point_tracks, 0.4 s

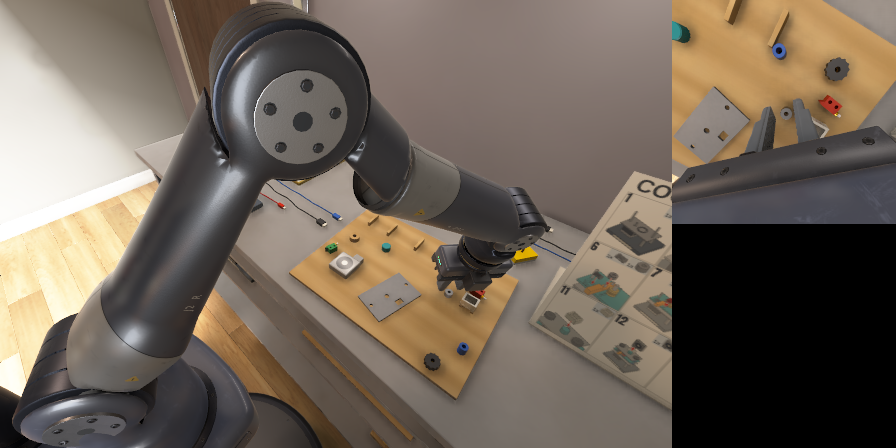R 223 115 594, -2 54 84, 100 -5 6, 26. Base. Camera 522, 0 -74 -67
0: (475.3, 254.2, 0.493)
1: (438.6, 283.1, 0.592)
2: (461.5, 281.7, 0.595)
base: (0.000, 0.000, 0.000)

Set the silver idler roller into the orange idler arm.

0: (473.4, 259.0, 0.499)
1: (437.4, 286.7, 0.599)
2: (460.1, 285.3, 0.601)
